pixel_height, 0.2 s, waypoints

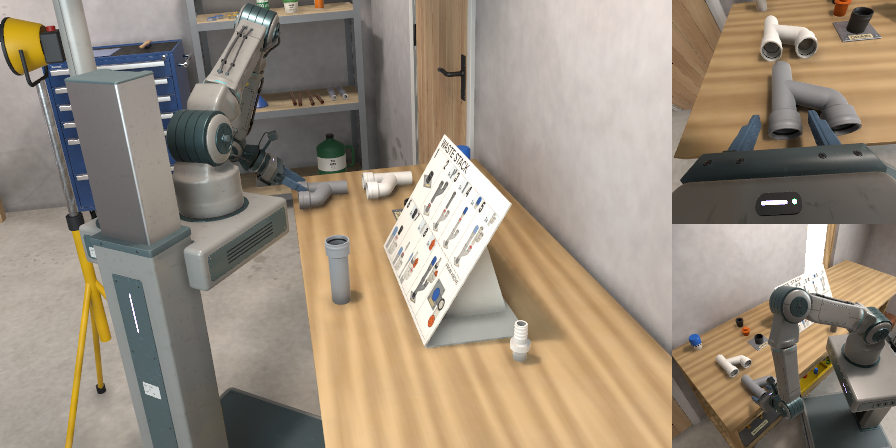R -148 651 1757, 80 60 8, 10 -1 -99, 68. Camera 693, -3 41 91, 100 7 0

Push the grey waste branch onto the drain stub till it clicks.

R303188026500500500500
